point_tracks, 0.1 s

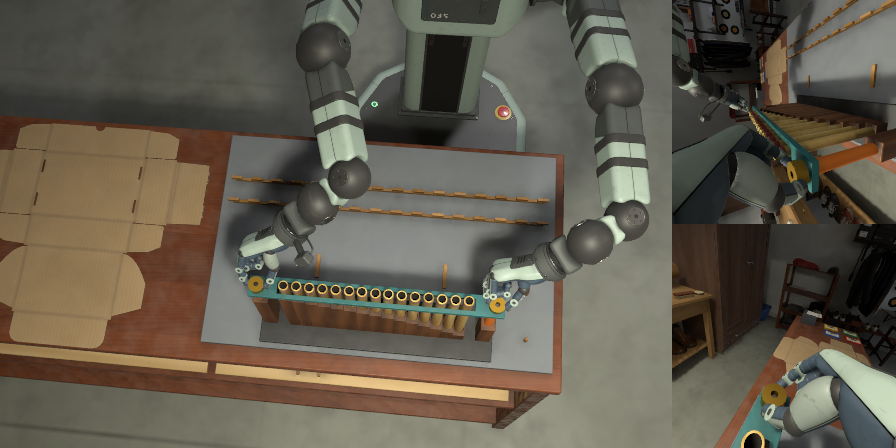R -139 101 1468, -7 81 58, -98 -16 11, 12, tips 13 23 104, 13 57 105, 5 38 53, -9 36 47. L 278 133 1432, -18 81 56, 93 32 -16, 11, tips 14 -23 104, 13 -56 105, 5 -38 53, -9 -36 47. Base. Camera 1664, -5 -33 -94
0: (256.9, 225.1, 1.399)
1: (264.6, 282.3, 1.466)
2: (247.1, 279.2, 1.470)
3: (0.013, 0.023, 0.104)
4: (0.013, 0.057, 0.105)
5: (0.005, 0.038, 0.053)
6: (-0.009, 0.036, 0.047)
10: (519.0, 245.1, 1.365)
11: (506.6, 304.0, 1.429)
12: (488.9, 297.9, 1.434)
13: (0.014, -0.023, 0.104)
14: (0.013, -0.056, 0.105)
15: (0.005, -0.038, 0.053)
16: (-0.009, -0.036, 0.047)
base: (0.000, 0.000, 0.000)

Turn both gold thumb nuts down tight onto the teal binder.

0: (256.8, 224.8, 1.398)
1: (261.5, 281.4, 1.466)
2: (250.4, 279.5, 1.469)
3: (0.015, 0.035, 0.100)
4: (0.015, 0.041, 0.100)
5: (0.005, 0.038, 0.052)
10: (518.0, 245.0, 1.364)
11: (502.4, 302.8, 1.430)
12: (491.1, 298.8, 1.433)
13: (0.014, -0.043, 0.097)
14: (0.016, -0.040, 0.100)
